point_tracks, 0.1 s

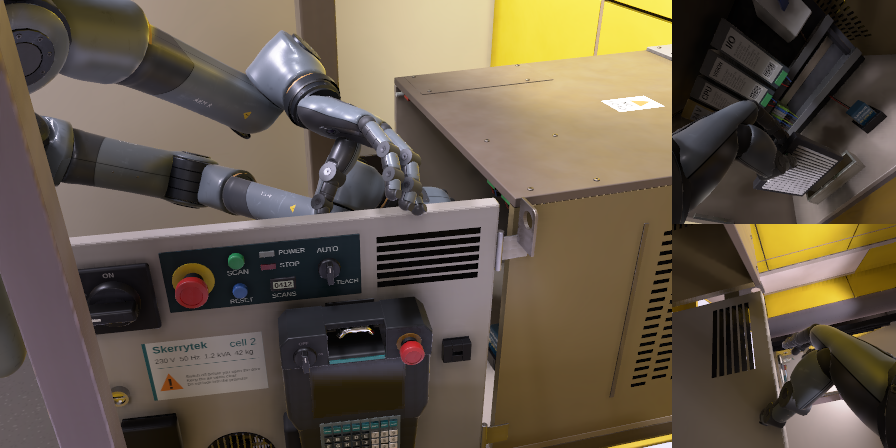R 28 -15 704, -3 95 -30, 79 -16 -59, 96, tips 17 -9 122, 29 106 123, 6 107 125, -18 107 121. L 171 35 1097, 29 63 72, -93 35 7, 8, tips 17 -29 124, 24 -54 125, 6 -54 124, -13 -55 121. Camera 1456, -5 -87 -48
0: (364.2, 105.0, 0.740)
1: (319.2, 217.8, 0.738)
2: (409.7, 198.5, 0.670)
3: (0.017, -0.009, 0.122)
4: (0.029, 0.106, 0.123)
5: (0.006, 0.107, 0.125)
6: (-0.018, 0.107, 0.121)
10: (425.6, 195.6, 1.011)
11: (431.9, 247.7, 1.098)
12: (448.3, 241.5, 1.096)
13: (0.017, -0.029, 0.124)
14: (0.024, -0.054, 0.125)
15: (0.006, -0.054, 0.124)
16: (-0.013, -0.055, 0.121)

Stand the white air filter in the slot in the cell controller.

0: (364.1, 105.1, 0.739)
1: (319.2, 218.1, 0.738)
2: (409.8, 198.6, 0.669)
3: (0.017, -0.008, 0.122)
4: (0.029, 0.106, 0.124)
10: (426.9, 200.4, 1.013)
11: (435.5, 250.6, 1.101)
12: (447.1, 246.2, 1.099)
13: (0.023, -0.061, 0.111)
14: (0.022, -0.032, 0.114)
15: (0.006, -0.047, 0.121)
16: (-0.013, -0.053, 0.121)
